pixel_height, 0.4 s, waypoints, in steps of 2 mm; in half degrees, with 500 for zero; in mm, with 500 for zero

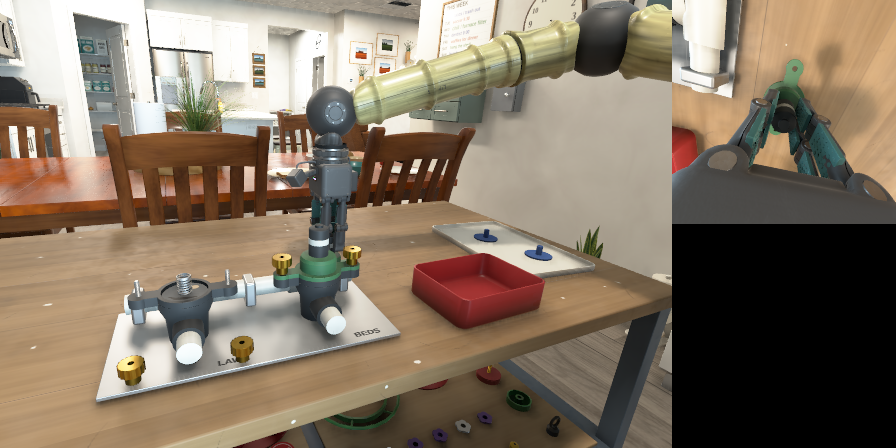R -6 248 668, 0 100 0, -37 0 93, 25. Camera 1105, 1 31 95, 100 -4 0

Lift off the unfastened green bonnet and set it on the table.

R327239428500500500516
